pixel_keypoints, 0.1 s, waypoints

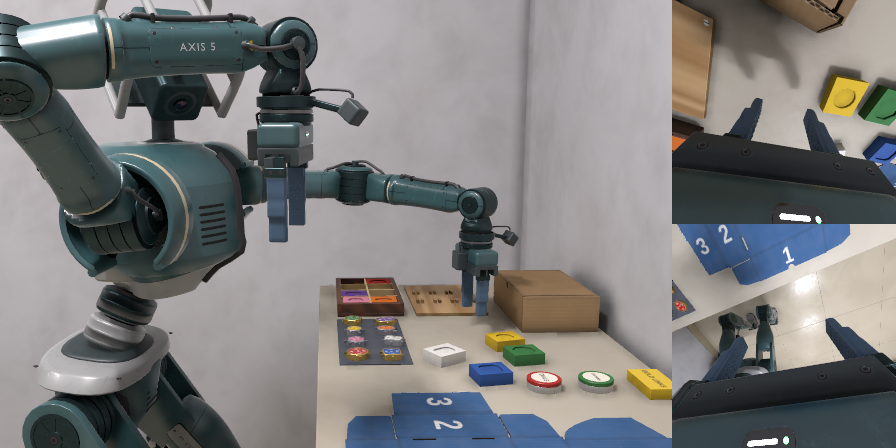R -58 -1 834, 1 99 16, -12 16 -98, 110. L 280 165 1393, 0 99 16, 21 16 -97, 59. Base. Camera 1246, -1 -99 -16

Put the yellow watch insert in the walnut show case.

R450348500 L650537479657634479640617480
